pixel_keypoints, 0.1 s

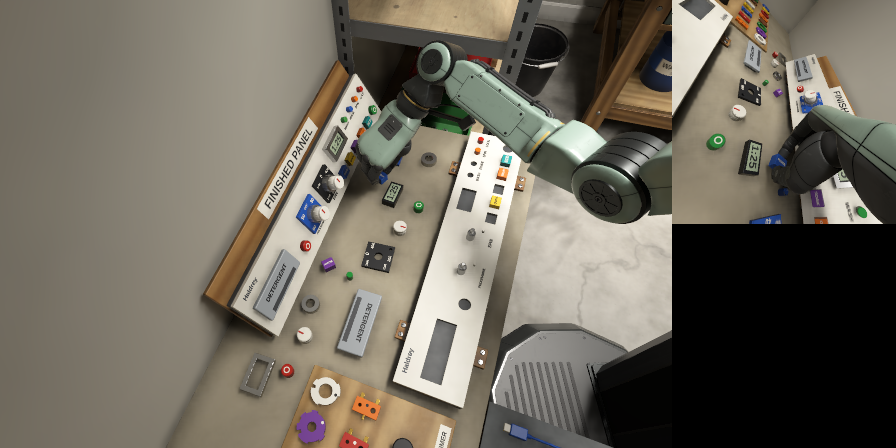R 97 -110 916, -3 36 93, -76 59 -26, 6, tips 20 38 148, 22 73 150, 8 53 79, -13 50 70. Camera 1646, -10 -51 -85

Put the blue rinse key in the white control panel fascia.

R565383482560423483552430486t501509498i501490497m500501498r500501498
